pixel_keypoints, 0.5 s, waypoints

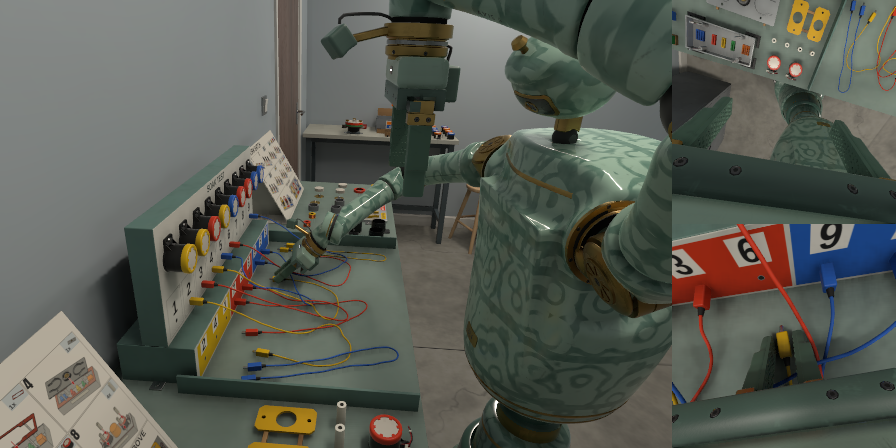R -159 144 1232, -73 64 24, -3 -38 92, 21. L 79 -63 505, -3 92 38, 0 -38 93, 110. Base. Camera 620, 4 -93 -38

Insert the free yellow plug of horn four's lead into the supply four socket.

R473535500443579508443573492 L578250500 B500500500
